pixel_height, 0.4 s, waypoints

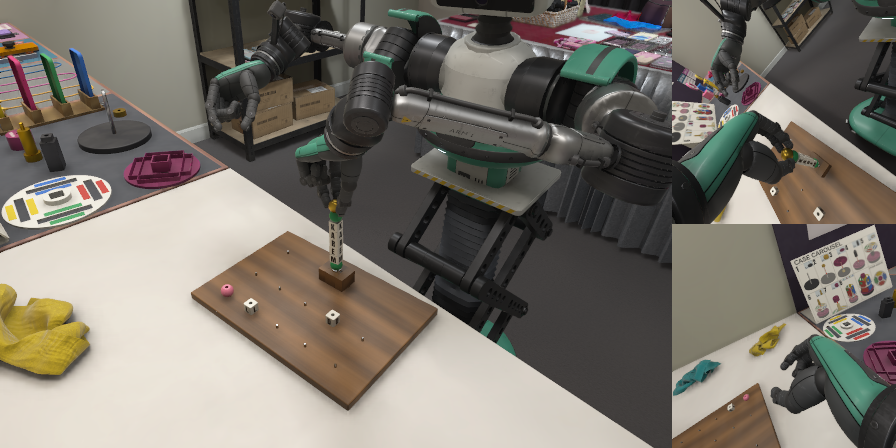R -181 341 798, 5 57 -82, -100 -1 -7, 18, tips 15 24 124, 15 70 125, 7 43 75, -10 40 66, -21 39 60. L 1 388 618, -2 100 -1, 44 0 -90, 13, tips 14 -32 124, 23 -59 125, 6 -61 125, -10 -43 56, -22 -42 51. Camera 557, 0 57 82, 100 0 0

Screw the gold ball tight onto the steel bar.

R230123216500501500501t500500500i500500500m500500500r500500500l501500500 L336202168501512499488t502486496i499507498m500505498r500500500l501501501
